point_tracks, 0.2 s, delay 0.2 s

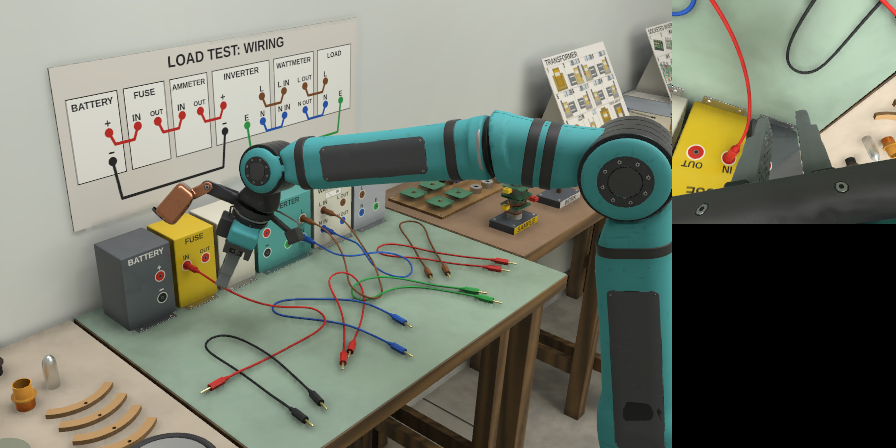R -198 91 1297, -41 83 39, 0 43 -90, 24. Camera 742, 0 -91 -42
0: (247.9, 218.3, 1.251)
1: (225.1, 268.5, 1.317)
2: (221.8, 280.6, 1.278)

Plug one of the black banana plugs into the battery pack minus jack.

0: (267.1, 231.3, 1.232)
1: (240.1, 292.6, 1.266)
2: (254.8, 302.5, 1.236)
